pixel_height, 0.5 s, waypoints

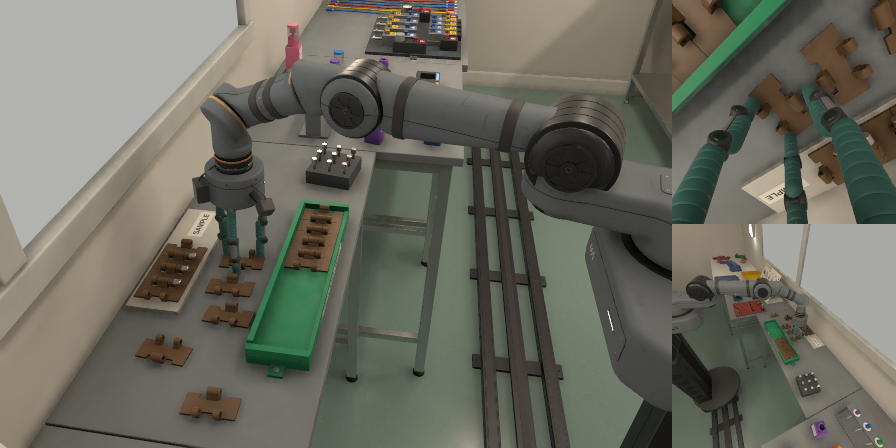R -177 702 860, -3 100 1, -10 1 -100, 59. Base. Camera 721, 0 59 81, 100 0 0

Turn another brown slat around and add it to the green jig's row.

R240254020500500500484 B500500500
